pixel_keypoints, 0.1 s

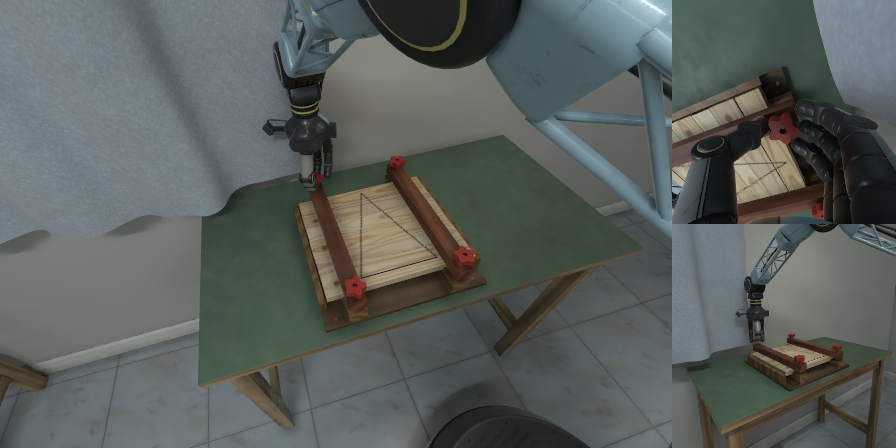R -56 -123 783, 5 67 74, 15 -74 65, 38, tips 0 -31 176, 30 24 177, 0 31 178, -30 23 177. Base. Camera 1385, -5 -67 -74

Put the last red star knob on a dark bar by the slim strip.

R472367500475441495480415505t500493500i500509501m500507500r500510501 B500500500
